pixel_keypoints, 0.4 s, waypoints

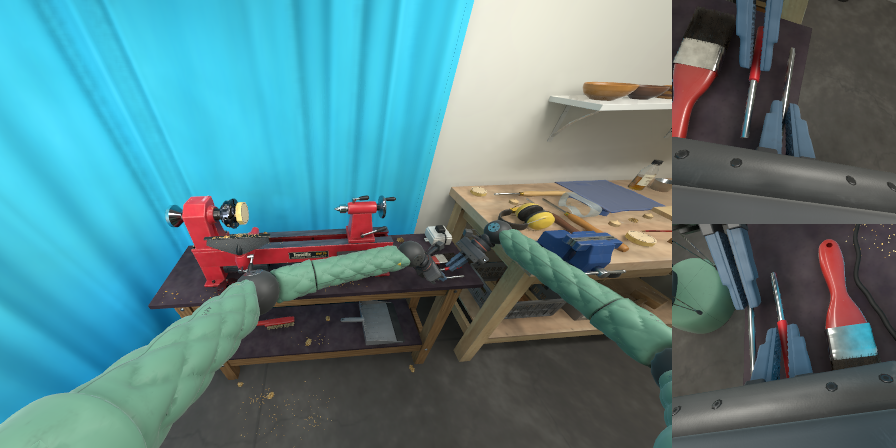R 460 170 898, -67 67 33, -20 -58 79, 10. L 408 202 863, 74 48 48, 13 59 -80, 6. Base. Head -5 36. Camera 718, -1 -80 -60

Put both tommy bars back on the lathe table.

R637536507612567513610561502 L587561508605581513603577503 B500500500
